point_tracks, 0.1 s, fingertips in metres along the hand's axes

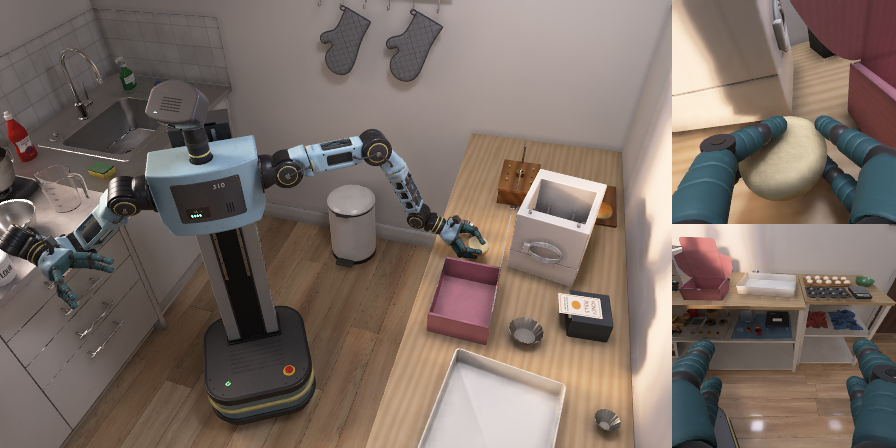R -617 146 1341, 88 47 -6, -37 60 -71, 112, tips 19 -66 131, 19 66 131, -19 66 131, -19 -66 131. L 473 71 1767, 89 45 -6, -42 78 -46, 22, tips 19 33 131, 19 -5 130, -19 -37 131, -19 34 131. Base. Camera 1306, -7 -76 -65
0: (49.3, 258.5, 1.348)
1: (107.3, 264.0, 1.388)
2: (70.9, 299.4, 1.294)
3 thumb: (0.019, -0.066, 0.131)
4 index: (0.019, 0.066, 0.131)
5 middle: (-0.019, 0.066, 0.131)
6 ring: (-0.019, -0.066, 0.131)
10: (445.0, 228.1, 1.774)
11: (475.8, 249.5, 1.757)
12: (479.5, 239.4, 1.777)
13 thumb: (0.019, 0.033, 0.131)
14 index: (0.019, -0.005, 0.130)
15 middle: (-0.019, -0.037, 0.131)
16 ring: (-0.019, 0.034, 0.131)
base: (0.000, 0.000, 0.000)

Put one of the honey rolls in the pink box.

0: (49.2, 258.5, 1.348)
1: (107.2, 264.0, 1.388)
2: (70.8, 299.4, 1.294)
10: (445.9, 225.0, 1.764)
11: (476.4, 245.7, 1.758)
12: (480.1, 238.5, 1.761)
13 thumb: (0.019, 0.030, 0.130)
14 index: (0.019, -0.002, 0.129)
15 middle: (-0.019, -0.028, 0.130)
16 ring: (-0.019, 0.026, 0.130)
